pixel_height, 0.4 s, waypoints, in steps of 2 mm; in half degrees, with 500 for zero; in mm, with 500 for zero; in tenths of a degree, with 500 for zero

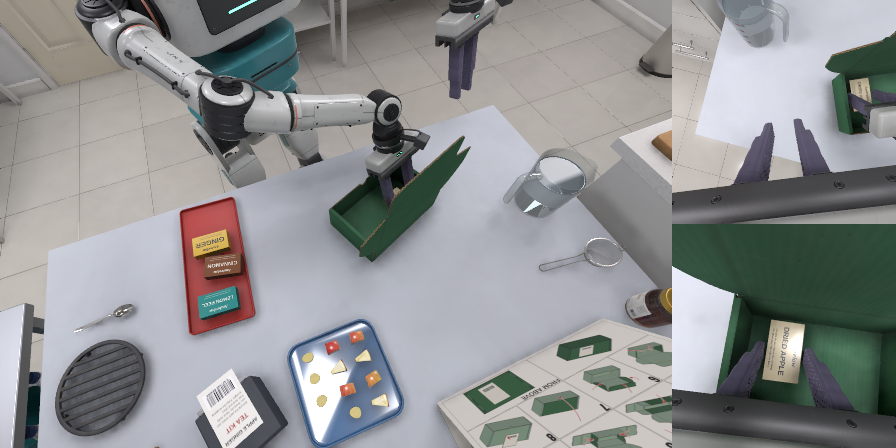R 145 701 440, 26 93 -27, -73 0 -69, 58. L 271 509 619, 20 96 -20, -72 0 -69, 30. Base. Camera 1496, -3 88 47, 100 4 0

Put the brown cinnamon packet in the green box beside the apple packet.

R396183431500502500500 L459087493 B500500500
